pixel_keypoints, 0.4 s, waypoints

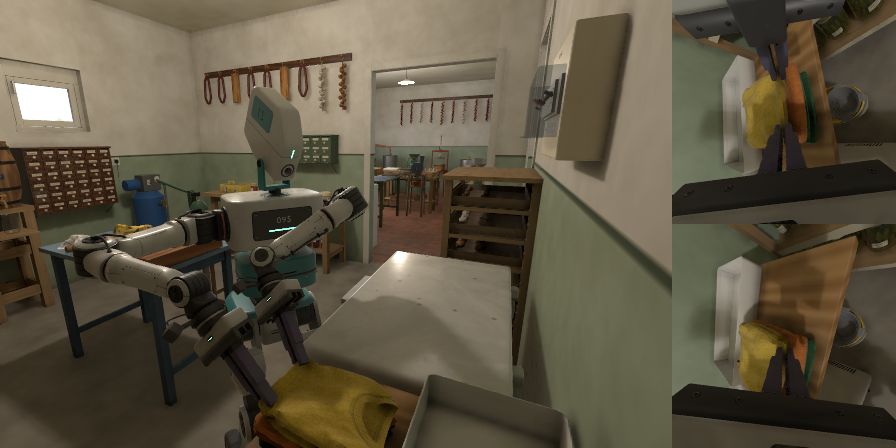R -128 325 613, 63 76 -15, -63 62 47, 6. L -77 295 713, 41 78 -47, -63 62 47, 6. Base. Camera 1388, -1 -97 -24

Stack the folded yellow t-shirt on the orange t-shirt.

R392679502432755504427761500 L444627501460704499465699504 B500500500
